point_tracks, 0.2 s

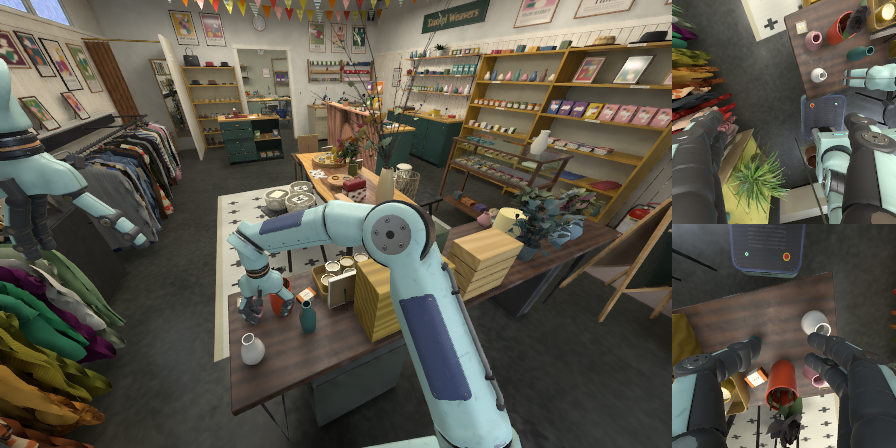R -204 272 691, 1 83 55, -99 7 -10, 59, tips 0 -42 176, 15 40 178, -15 40 178. L -495 39 448, 0 83 56, 99 -7 10, 152, tips 0 92 177, 15 -91 178, -15 -91 178. Camera 877, 0 -83 -56
0: (261.5, 284.7, 0.625)
1: (281.9, 309.8, 0.695)
2: (255.6, 312.7, 0.687)
3: (0.000, -0.042, 0.176)
4: (0.015, 0.040, 0.178)
5: (-0.015, 0.040, 0.178)
10: (43.9, 187.1, 0.381)
11: (134.2, 239.1, 0.456)
12: (38.9, 245.7, 0.439)
13: (0.000, 0.092, 0.177)
14: (0.015, -0.091, 0.178)
15: (-0.015, -0.091, 0.178)

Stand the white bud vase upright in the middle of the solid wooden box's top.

0: (248.8, 294.0, 0.643)
1: (269.7, 317.4, 0.714)
2: (243.9, 320.1, 0.705)
10: (44.2, 187.1, 0.381)
11: (134.3, 239.1, 0.457)
12: (39.0, 245.7, 0.439)
